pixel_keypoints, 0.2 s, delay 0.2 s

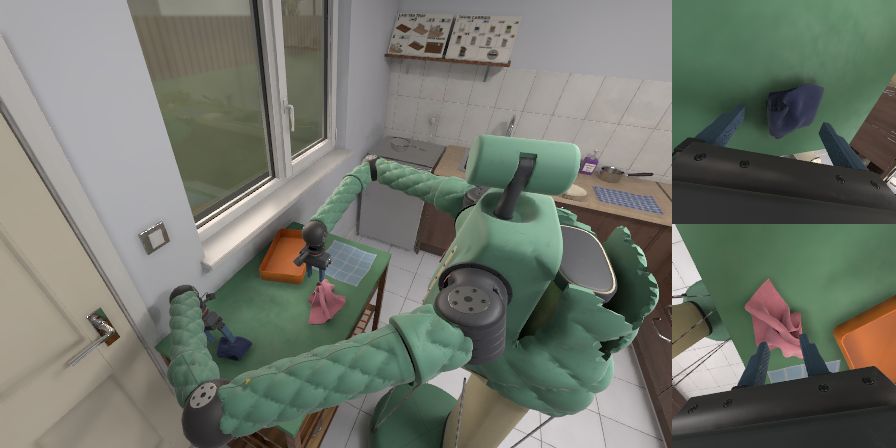R -79 202 1161, -2 81 58, -89 -28 36, 42. L -412 413 1075, 44 81 40, 83 -20 -52, 104. Base. Camera 1824, 2 -81 -58

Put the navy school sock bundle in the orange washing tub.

R478541499486580499472572499 L374623446402664472373653456
